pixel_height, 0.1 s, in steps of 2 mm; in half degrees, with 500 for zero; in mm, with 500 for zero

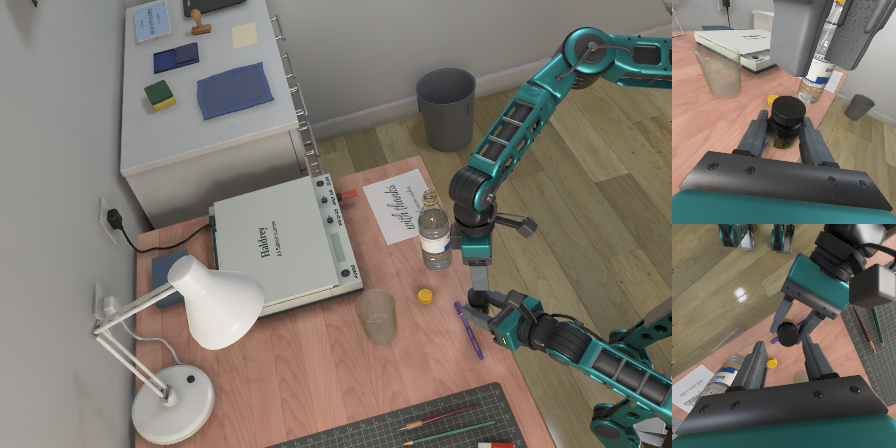R 84 1007 786, 3 100 -5, -17 -4 -98, 49. L 75 1101 779, -63 32 70, 74 0 67, 44. Camera 1919, -14 72 68, 98 19 0

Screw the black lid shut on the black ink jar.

R479271456505489503500 L481301409500502500490
